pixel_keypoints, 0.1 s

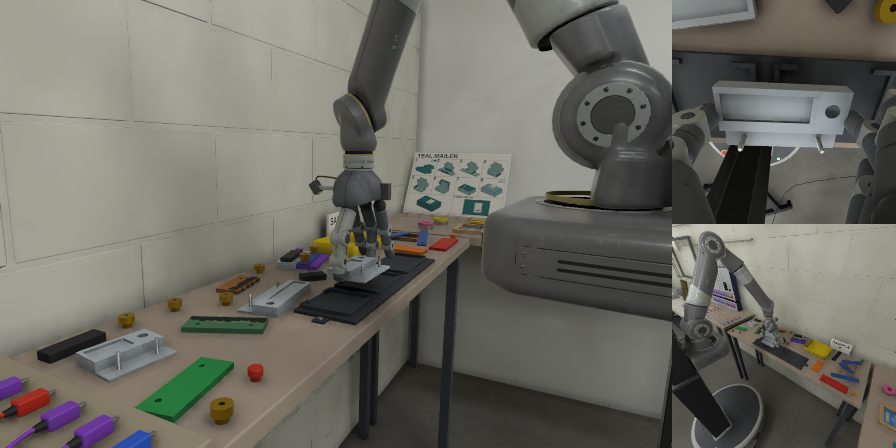R 41 69 886, -1 99 17, 46 -15 88, 121, tips 0 -74 176, 30 103 174, 0 70 178, -30 103 174. Base. Camera 1085, 1 -99 -17

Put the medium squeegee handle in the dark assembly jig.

R528460543514557553539537533t500517502i500505496m500473501r500505496
